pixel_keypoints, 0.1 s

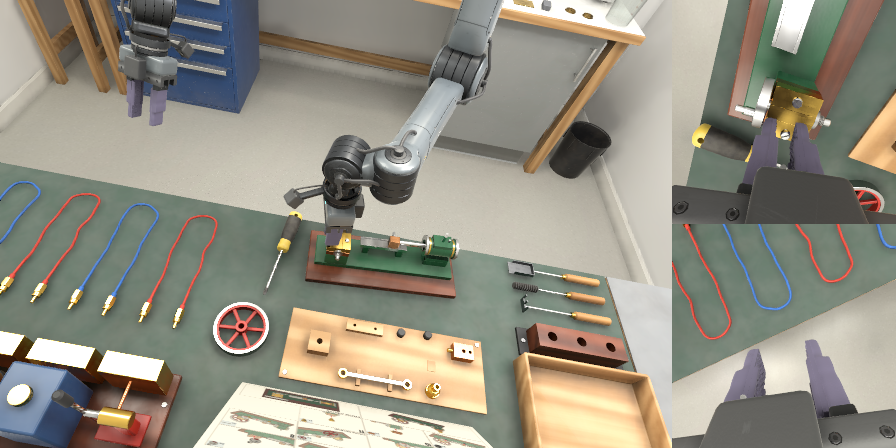R -386 -221 823, -28 84 46, -92 -38 14, 40. L -8 22 830, -13 59 80, 7 81 -59, 16. Base. Camera 768, 13 -60 -79

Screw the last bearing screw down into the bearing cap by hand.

R314245500 L503459500496528498495502502 B500500500
